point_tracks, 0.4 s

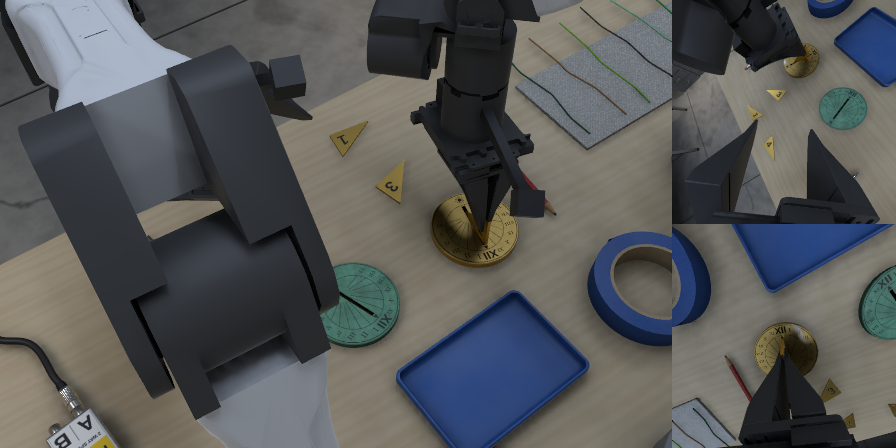R 146 -4 706, 5 67 74, -94 28 -18, 2. L -37 -63 625, 59 19 79, -14 98 -14, 66. Camera 617, -3 -57 -82
0: (496.2, 126.1, 0.617)
1: (492.2, 215.8, 0.708)
2: (472.2, 222.0, 0.704)
10: (191.3, 107.4, 0.530)
11: (285.9, 198.7, 0.619)
12: (300.2, 104.6, 0.631)

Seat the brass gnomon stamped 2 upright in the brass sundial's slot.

0: (492.8, 127.2, 0.617)
1: (489.6, 214.5, 0.710)
2: (471.4, 220.4, 0.706)
10: (191.4, 107.5, 0.530)
11: (285.9, 198.7, 0.619)
12: (300.2, 104.6, 0.631)
